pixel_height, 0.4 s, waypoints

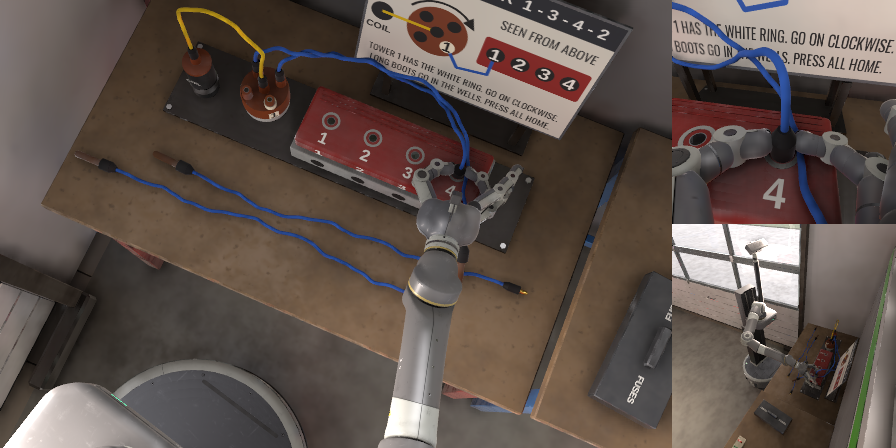R 241 1393 437, 26 33 91, 96 0 -28, 17, tips 0 -22 157, 30 100 174, 0 18 161, -30 100 174. Base. Camera 1507, 0 97 23, 100 0 0

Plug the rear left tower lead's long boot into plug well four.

R460166115500500501518t500492502i500524483m500511499r500524483
